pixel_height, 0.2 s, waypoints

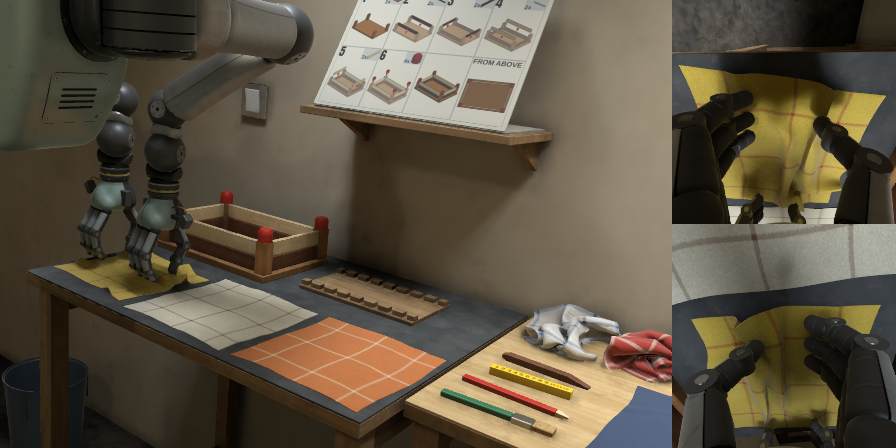R -307 443 1319, 0 100 -1, -67 -1 -74, 40, tips 0 -29 145, 23 28 146, 0 28 147, -23 28 147. L -435 443 1434, -1 100 0, 67 1 75, 59, tips 0 39 145, 23 -38 146, 0 -38 146, -23 -38 146. Base. Camera 480, 2 24 97, 100 -9 0

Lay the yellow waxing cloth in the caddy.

R159272029500500500501t500500500i500500500m500500500r500500500 L111250029500500500501t500500500i500500500m500499500r500499500 B500500500
